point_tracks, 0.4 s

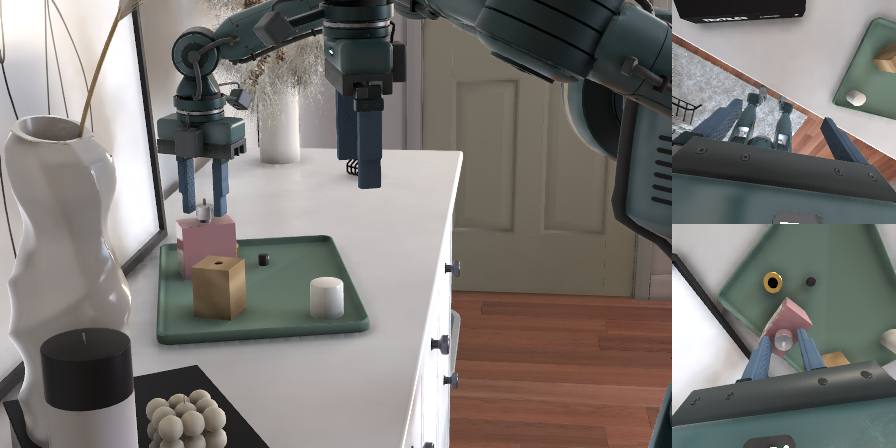R -179 -26 1526, 1 95 30, 93 10 -35, 37. L 21 -62 1089, 2 96 28, -16 -28 95, 110. Base. Camera 1467, -2 -96 -28
0: (199.6, 117.7, 1.491)
1: (185.3, 202.3, 1.536)
2: (222.3, 206.1, 1.516)
10: (355.7, 35.5, 1.054)
11: (345.8, 145.5, 1.150)
12: (369.4, 175.6, 1.027)
base: (0.000, 0.000, 0.000)

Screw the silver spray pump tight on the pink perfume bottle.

0: (200.4, 119.0, 1.492)
1: (183.5, 205.2, 1.529)
2: (224.7, 205.8, 1.525)
10: (355.7, 35.6, 1.055)
11: (345.8, 145.6, 1.150)
12: (369.4, 175.8, 1.027)
